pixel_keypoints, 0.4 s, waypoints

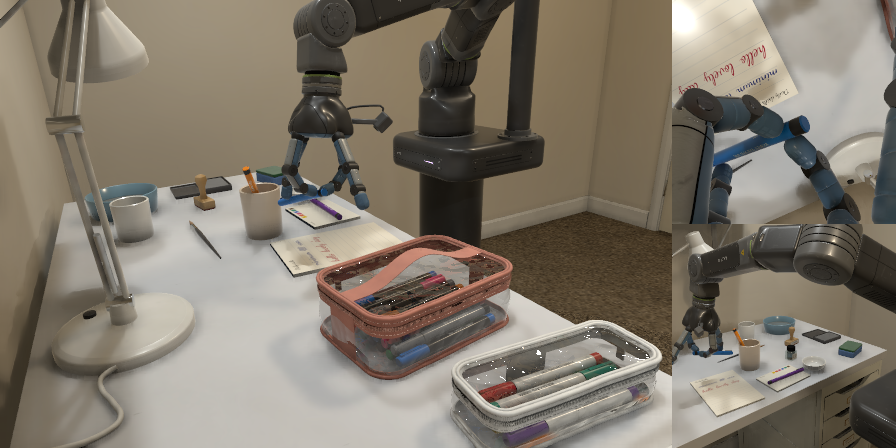R -28 -43 738, -4 98 17, -75 8 -65, 8, tips 0 -12 132, 98 0 142, 0 12 132, -83 0 148. Camera 329, -6 -94 -34

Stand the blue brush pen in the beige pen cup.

R481327501482446491472446499t500503498i500500500m500496498r515499504
